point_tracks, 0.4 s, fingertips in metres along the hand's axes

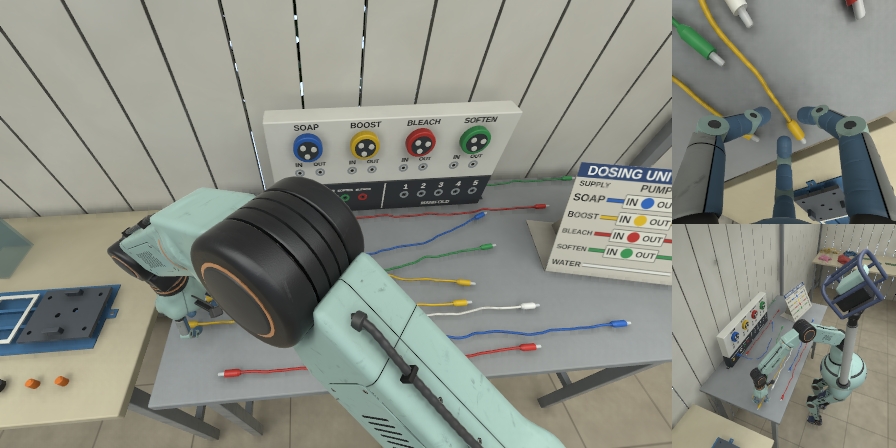R -298 205 663, 0 66 76, -84 41 -36, 34, tips 0 -25 146, 21 13 147, -21 13 146. Base. Head -6 49. Camera 676, 0 -66 -75
0: (177.8, 289.6, 0.572)
1: (211.2, 310.0, 0.673)
2: (186.8, 322.8, 0.653)
3 thumb: (0.000, -0.025, 0.146)
4 index: (0.021, 0.013, 0.147)
5 middle: (-0.021, 0.013, 0.146)
base: (0.000, 0.000, 0.000)
head: (-0.102, 0.851)

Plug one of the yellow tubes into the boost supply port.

0: (184.3, 293.9, 0.595)
1: (215.7, 312.2, 0.697)
2: (191.6, 325.5, 0.676)
3 thumb: (0.000, -0.026, 0.146)
4 index: (0.022, 0.013, 0.147)
5 middle: (-0.022, 0.013, 0.146)
